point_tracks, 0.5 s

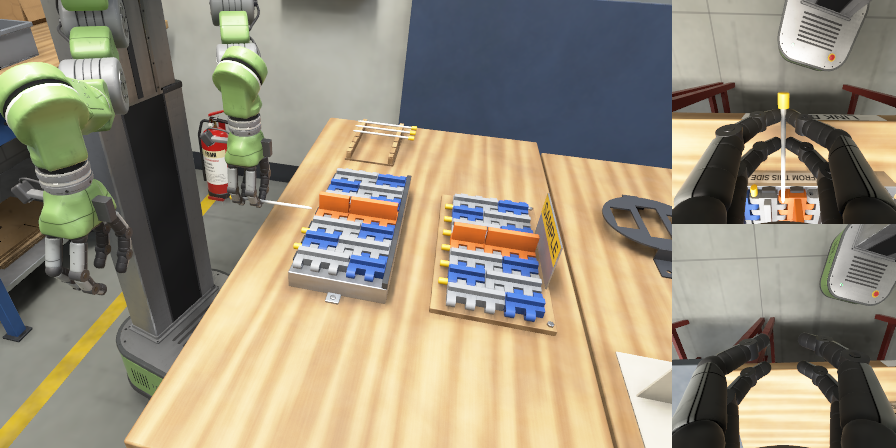R -343 71 683, -3 82 58, 24 -55 80, 31, tips 19 -24 147, 18 24 147, -18 23 147, -18 -24 146. L -172 -54 963, -3 81 59, 24 -56 79, 1, tips 19 7 147, 18 -9 147, -18 -9 146, -18 8 147. Base. Camera 1434, 3 -82 -58
0: (74.4, 202.0, 0.614)
1: (86.6, 283.5, 0.663)
2: (109.2, 260.9, 0.704)
3: (0.019, -0.024, 0.147)
4: (0.018, 0.024, 0.147)
5: (-0.018, 0.023, 0.147)
6: (-0.018, -0.024, 0.146)
10: (245.6, 143.2, 0.893)
11: (252.4, 194.1, 0.972)
12: (248.5, 199.4, 0.955)
13: (0.019, 0.007, 0.147)
14: (0.018, -0.009, 0.147)
15: (-0.018, -0.009, 0.146)
16: (-0.018, 0.008, 0.147)
base: (0.000, 0.000, 0.000)

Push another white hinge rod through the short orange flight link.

0: (74.6, 201.7, 0.615)
1: (86.9, 283.1, 0.663)
2: (109.2, 260.7, 0.704)
4: (0.018, 0.023, 0.146)
6: (-0.018, -0.023, 0.147)
10: (247.4, 151.8, 0.904)
11: (253.6, 201.8, 0.982)
12: (249.9, 206.9, 0.966)
13: (0.019, 0.001, 0.144)
14: (0.018, 0.000, 0.143)
15: (-0.018, -0.001, 0.143)
16: (-0.018, 0.001, 0.144)
